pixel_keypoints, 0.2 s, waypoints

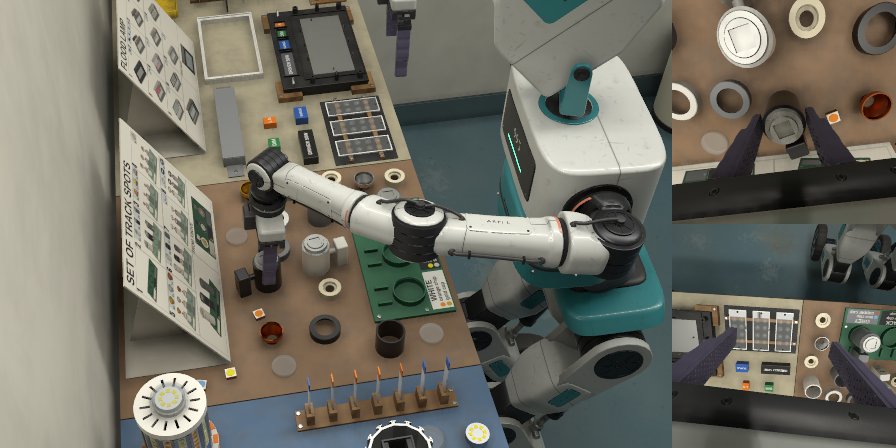R 125 -362 1897, 0 68 74, 9 73 -67, 128. L -135 80 1780, -7 68 73, 19 73 -66, 59. Base. Camera 1422, 0 -68 -74

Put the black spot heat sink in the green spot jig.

R562166500 L431497500433579502428541497
